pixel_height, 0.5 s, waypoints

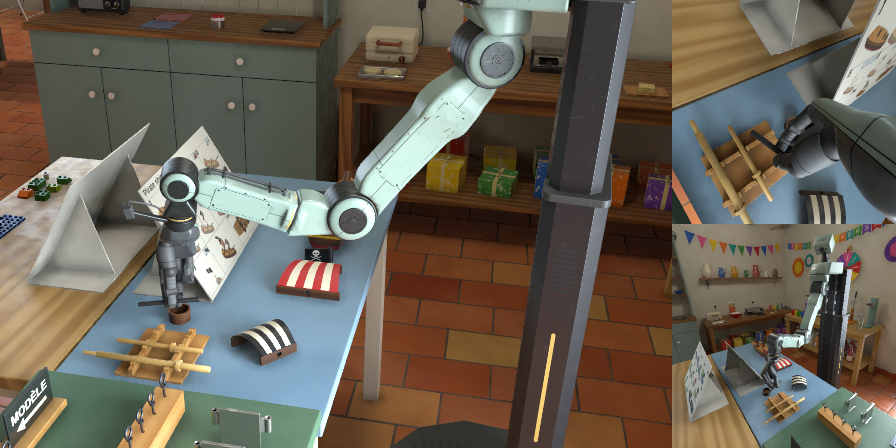R -326 862 1351, 6 86 -50, -23 50 84, 4, tips 20 45 149, 27 69 150, 5 67 149, -13 49 79. Base. Camera 963, 1 45 89, 100 -1 0

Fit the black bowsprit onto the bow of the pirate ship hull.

R176277141484443528496t500516495i500492497m501493497r500500500
